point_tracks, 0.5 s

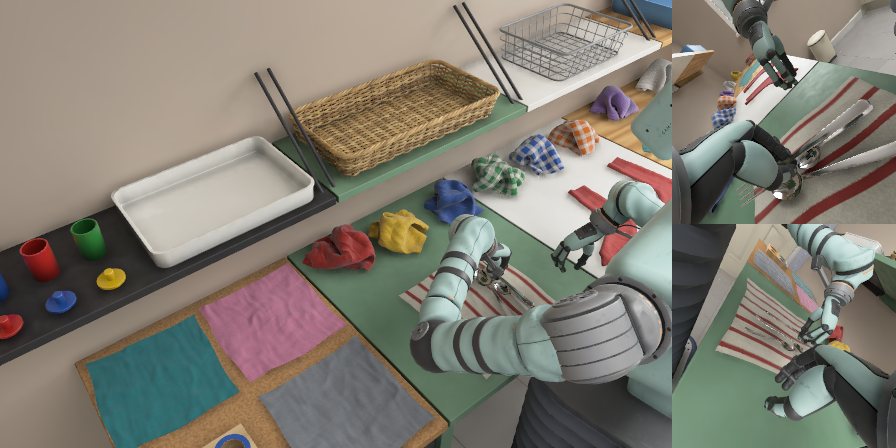R 537 97 1348, 3 76 65, -100 8 -4, 20, tips 13 23 105, 17 56 105, 3 55 105. L 366 119 1351, 4 76 64, -77 44 -47, 0, tips 13 -35 102, 17 -42 104, 4 -44 104. Base. Camera 1028, -4 -76 -65
0: (581.7, 225.7, 1.271)
1: (577.7, 264.6, 1.349)
2: (560.6, 266.0, 1.348)
3: (0.013, 0.023, 0.105)
4: (0.017, 0.056, 0.105)
5: (0.003, 0.055, 0.105)
10: (501.4, 235.7, 1.274)
11: (491.2, 276.9, 1.347)
12: (496.8, 272.8, 1.356)
13: (0.013, -0.035, 0.102)
14: (0.017, -0.042, 0.104)
15: (0.004, -0.044, 0.104)
base: (0.000, 0.000, 0.000)

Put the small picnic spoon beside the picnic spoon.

0: (587.4, 227.8, 1.265)
1: (583.3, 267.2, 1.342)
2: (565.8, 267.9, 1.343)
10: (504.5, 235.4, 1.282)
11: (494.2, 276.3, 1.354)
12: (499.7, 272.2, 1.364)
13: (0.014, -0.039, 0.101)
14: (0.017, -0.038, 0.102)
15: (0.004, -0.044, 0.103)
